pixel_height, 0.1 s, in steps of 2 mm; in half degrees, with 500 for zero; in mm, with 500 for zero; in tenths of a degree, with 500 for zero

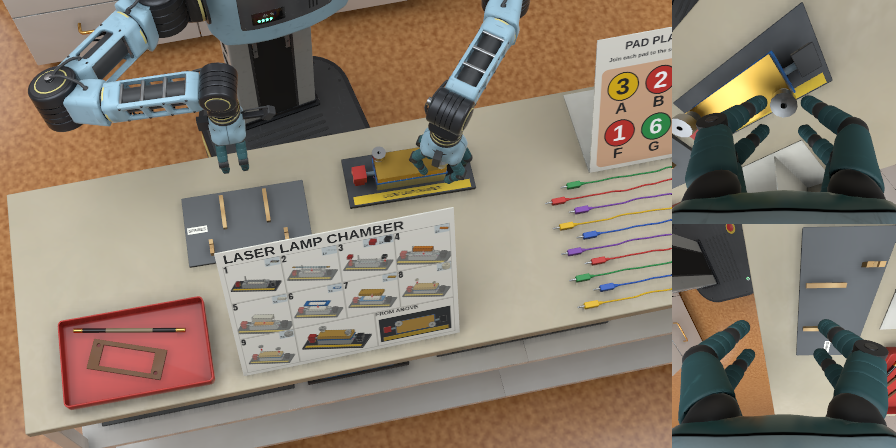R -220 1688 868, 0 100 0, 16 0 -99, 70, tips 19 -43 131, 19 43 131, -19 43 131, -19 -43 131. L 182 1732 846, 0 100 0, 93 0 -38, 34, tips 19 25 131, 19 -25 131, -19 -25 131, -19 25 131. Base. Camera 2625, -1 92 39, 100 1 0

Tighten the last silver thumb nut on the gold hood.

R232146469t500500500i500500500m500500500r500499500 L445166446500423500500t500500500i500500500m500500500r500499500 B500500500
